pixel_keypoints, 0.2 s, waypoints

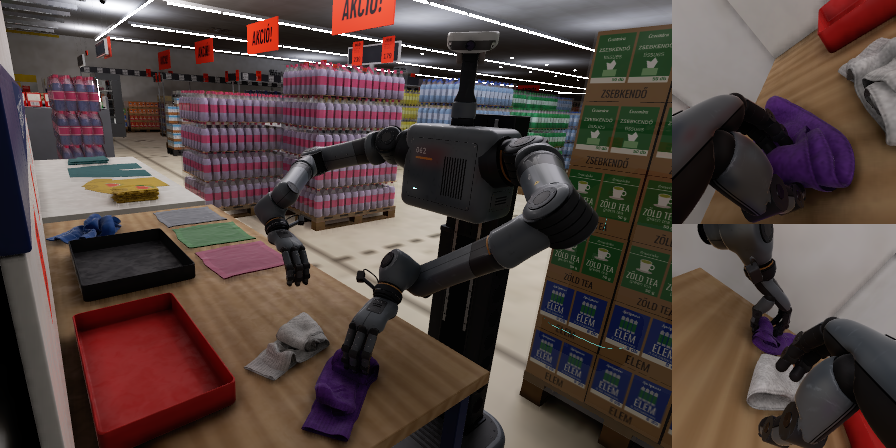R -102 141 1018, 12 99 -1, 45 -6 -89, 50, tips 17 13 123, 27 80 125, 6 80 125, -16 80 121. L 47 287 829, -17 98 7, 48 1 88, 39, tips 18 -23 123, 26 -77 125, 6 -80 124, -15 -77 121. Base. Camera 537, 4 -96 -29

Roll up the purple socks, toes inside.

R454511500455579496464581503t500500500i500500500m500500500r500500500 L531619498526696490517705505t500492499i500508499m500508500r500508500
